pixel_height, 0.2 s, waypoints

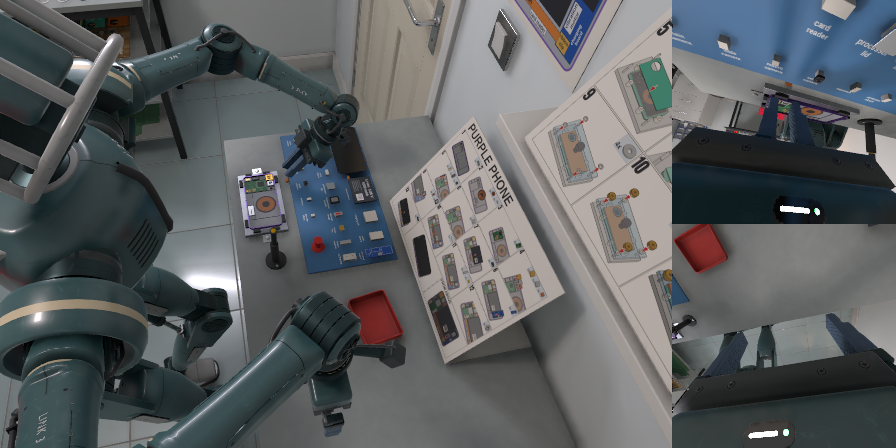R 8 723 218, 0 100 0, 22 0 -98, 110. L -79 957 822, -62 76 -19, 31 1 -95, 17. Base. Camera 1004, 3 82 57, 100 -4 0

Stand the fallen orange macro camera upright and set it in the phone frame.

R321385281 L291171034498511505500 B500500500
